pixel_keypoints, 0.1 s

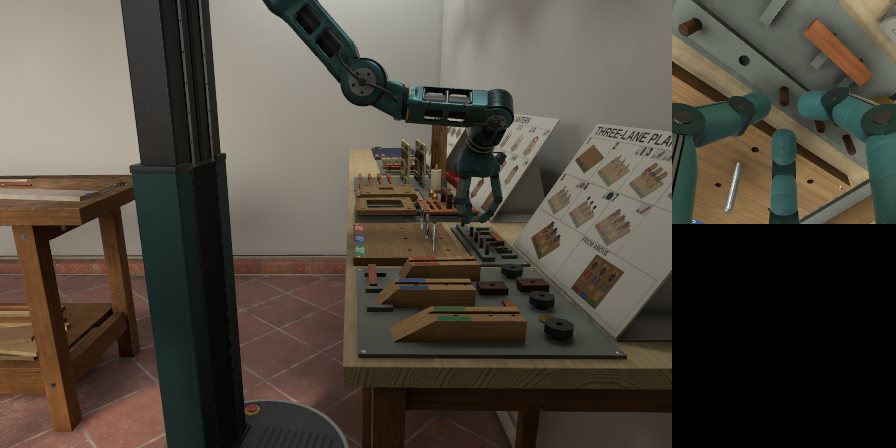R 306 -19 1044, 1 96 27, 14 26 -95, 23, tips 0 -19 152, 18 10 152, -17 10 153. Base. Camera 321, -1 -96 -26

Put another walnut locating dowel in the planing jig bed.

R637418504630493507639501501t500501500i500501500m500501500 B500500500
